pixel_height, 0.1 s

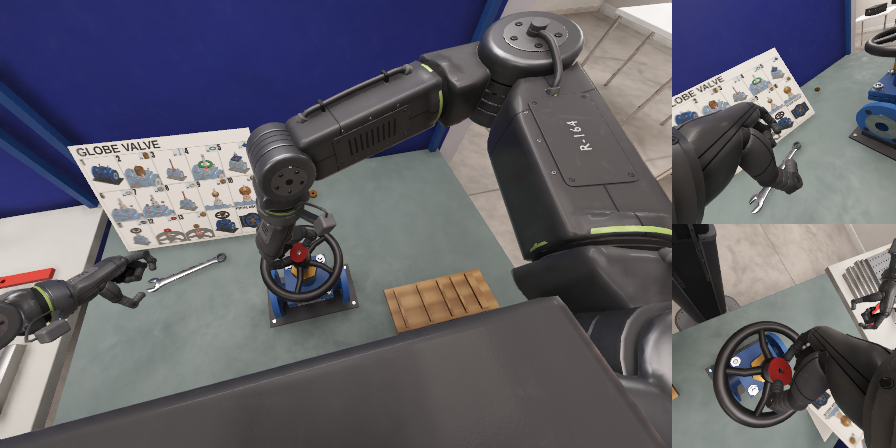R -67 409 193, 37 91 21, -76 42 -49, 19, tips 14 17 91, 14 60 92, 5 37 56, -8 36 49, -18 34 44. L -363 476 160, 39 92 9, -11 14 -98, 25, tips 13 -13 90, 13 -66 91, 6 -36 62, -8 -33 56, -18 -33 50. Base. Head -13 58. Camera 667, 0 85 53, 100 0 0

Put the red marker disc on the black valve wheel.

R298253253500500501497t500501499i501496498m500500500r500500499l500500500 L150281190500500500501t500500500i500500500m500500500r500500500l499500499 B500500500 E500500
